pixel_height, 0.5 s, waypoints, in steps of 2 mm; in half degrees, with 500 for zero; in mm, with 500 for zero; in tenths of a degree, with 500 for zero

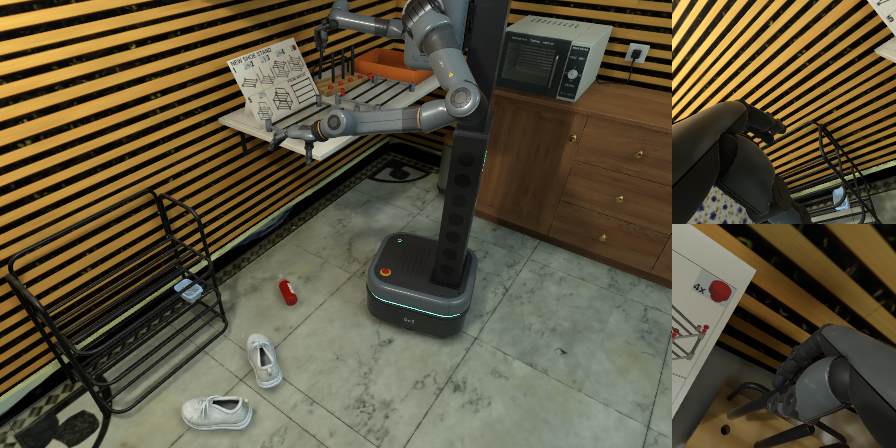R -80 630 2224, -5 100 6, -65 -8 76, 8, tips 18 36 125, 25 60 125, 6 60 126, -15 75 121. L -153 686 1287, -37 92 16, 85 40 -34, 96, tips 17 13 122, 29 -106 123, 6 -107 125, -18 -107 121. Base. Camera 1642, -1 60 80, 100 2 0

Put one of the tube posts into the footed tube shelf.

R327045521499486500492t498503498i500497499m500499498r500500500 L292152478500500500500 B500500500
